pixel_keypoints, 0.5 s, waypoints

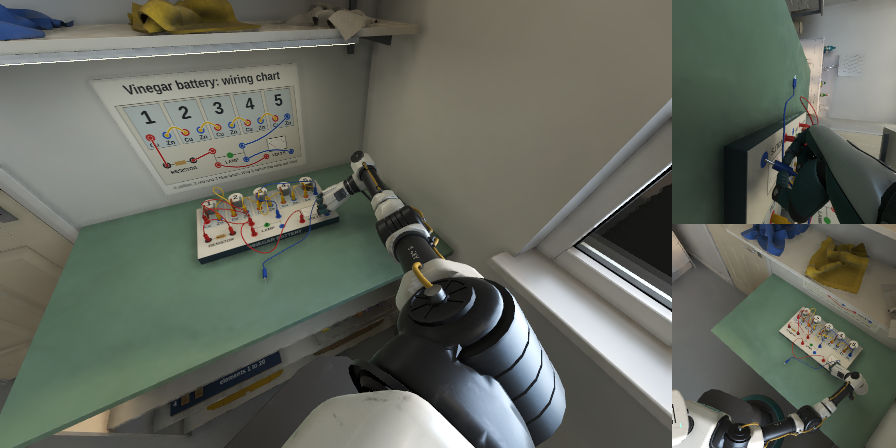R -58 -63 860, -61 16 77, -57 58 -58, 1, tips 18 35 106, 19 56 108, 7 45 63, -10 43 56, -22 41 51. Base. Head -45 45. Camera 1483, 1 -70 -72

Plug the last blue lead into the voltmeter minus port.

R504464498486474494484476502t501507496i502491496m500500500r499500500l500500500 B500500500
